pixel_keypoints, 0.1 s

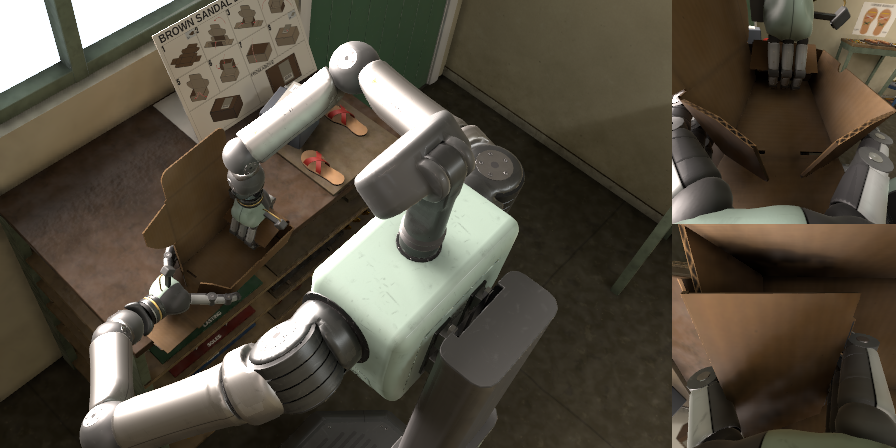R -186 9 1801, 0 46 89, -55 74 -38, 49, tips 0 -43 144, 23 28 144, 0 24 145, -23 21 146. L -286 101 1704, 60 -48 64, 77 56 -31, 126, tips 0 94 133, 23 -95 133, 0 -89 137, -23 -88 138. Base. Camera 2348, 8 -58 -81

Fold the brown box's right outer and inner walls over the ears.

R416471504431489505412526504t500502500i500503502m500503501r500501501 L331609500395594500348538500t500496502i500504502m500503501r500502501 B500500500
